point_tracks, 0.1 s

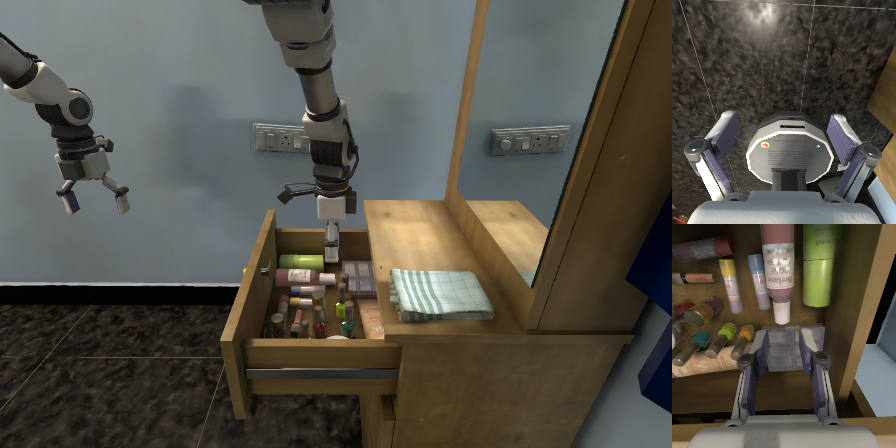R -8 53 760, -1 88 48, 4 -47 88, 35. L -506 -26 783, -1 88 47, 100 1 0, 96. Camera 1009, 1 -88 -48
0: (331.2, 195.5, 0.703)
1: (330.5, 255.6, 0.736)
2: (331.8, 241.5, 0.784)
10: (80.9, 156.9, 0.726)
11: (126.1, 211.2, 0.783)
12: (71.8, 210.9, 0.782)

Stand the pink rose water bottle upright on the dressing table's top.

0: (331.2, 209.5, 0.716)
1: (330.5, 267.9, 0.749)
2: (331.7, 253.3, 0.797)
10: (80.9, 157.0, 0.726)
11: (126.1, 211.3, 0.783)
12: (71.8, 211.0, 0.783)
